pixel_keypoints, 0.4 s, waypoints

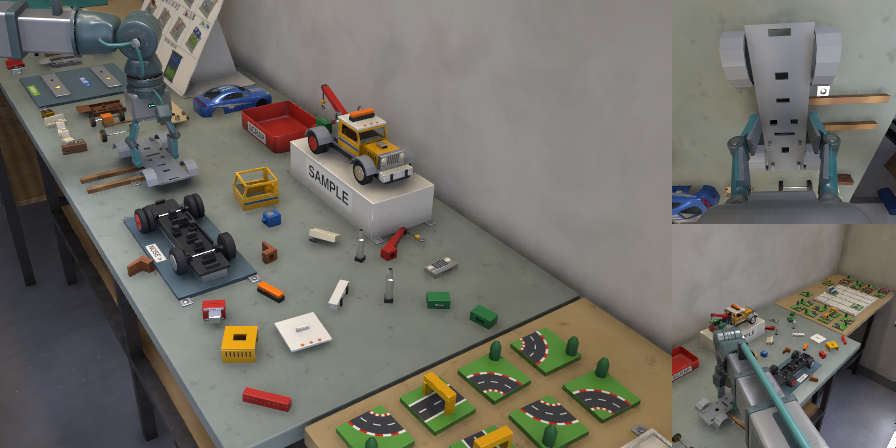R -340 -130 1315, -2 85 53, -85 27 -46, 57. Base. Camera 620, 1 -85 -53

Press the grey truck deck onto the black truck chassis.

R316288426342379429305391431 B500500500
